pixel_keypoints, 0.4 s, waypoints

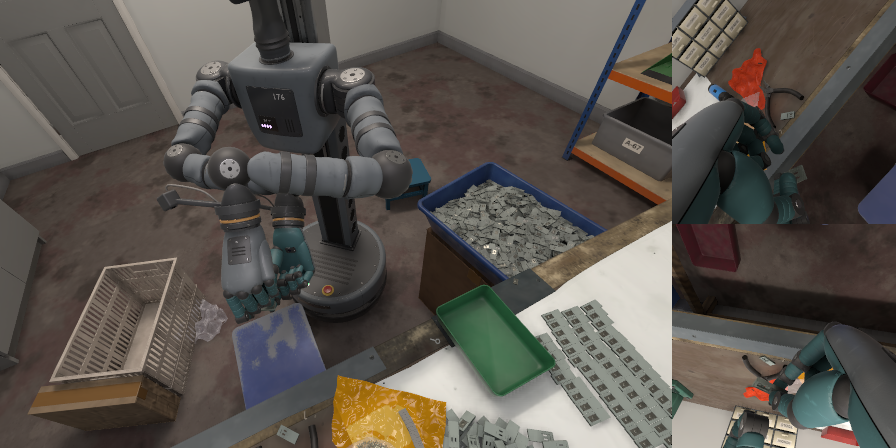R -111 136 581, -17 73 -66, 25 68 69, 0, tips 15 40 124, 16 54 126, 6 45 63, -10 42 56, -22 42 51. L -137 128 558, 12 66 74, -7 -74 67, 11, tips 18 -29 107, 18 -65 108, 6 -44 74, -10 -40 66, -22 -39 59. Camera 626, -12 -66 -74

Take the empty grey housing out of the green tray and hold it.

R453535500432609497438620503t501512496i502488496m500500500r500500500l500500500 L407567440432618451431644449t500500500i500500500m500500499r500501499l500500500
